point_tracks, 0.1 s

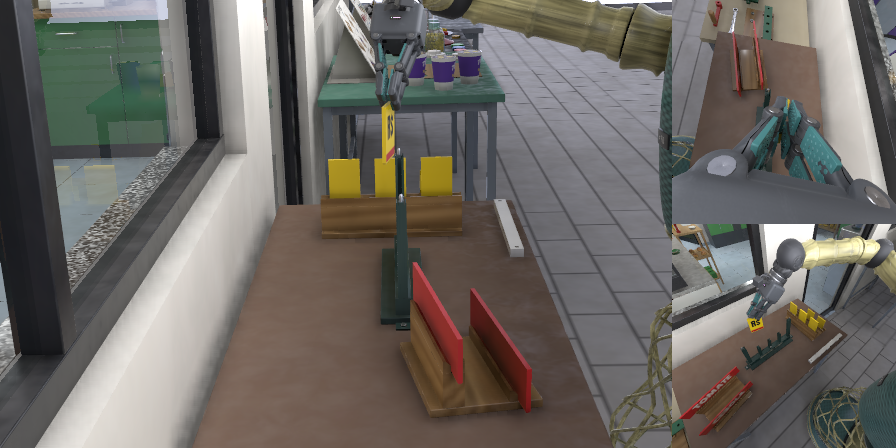R 81 -200 1479, -15 93 -34, -96 -6 26, 5. Camera 611, -4 -95 -31
0: (397.9, 25.3, 1.520)
1: (396.0, 92.5, 1.476)
2: (380.1, 92.2, 1.483)

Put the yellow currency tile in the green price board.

0: (396.8, 35.8, 1.493)
1: (400.2, 104.0, 1.447)
2: (386.9, 104.1, 1.450)
